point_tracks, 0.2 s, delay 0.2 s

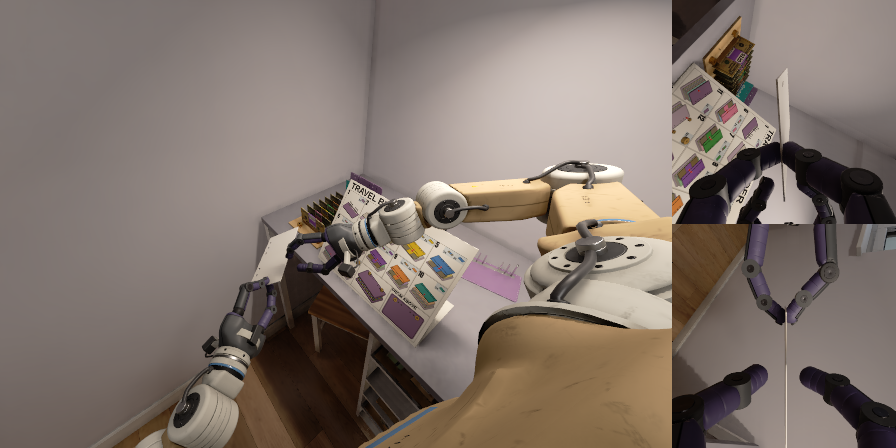R -83 79 543, -86 36 36, -50 -72 -48, 24, tips 0 -21 146, 0 20 147. L -148 128 534, 14 -61 78, -49 -73 -48, 0, tips 0 4 145, 0 -6 146. Base. Head -40 39. Camera 667, 0 -77 -63
0: (345.3, 241.2, 0.500)
1: (302.1, 266.1, 0.553)
2: (290.5, 252.9, 0.532)
3: (0.000, -0.021, 0.146)
4: (0.000, 0.020, 0.147)
10: (240.4, 337.8, 0.440)
11: (262.2, 280.3, 0.529)
12: (268.1, 286.1, 0.538)
13: (0.000, 0.004, 0.145)
14: (0.000, -0.006, 0.146)
base: (0.000, 0.000, 0.000)
head: (-0.701, 0.681)

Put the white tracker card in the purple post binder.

0: (339.9, 242.6, 0.504)
1: (296.1, 265.9, 0.555)
2: (287.0, 256.0, 0.538)
3: (0.000, -0.017, 0.146)
4: (0.000, 0.015, 0.147)
10: (240.3, 337.8, 0.440)
11: (262.1, 280.3, 0.529)
12: (268.0, 286.1, 0.538)
13: (0.000, -0.025, 0.124)
14: (0.000, 0.037, 0.111)
head: (-0.699, 0.681)
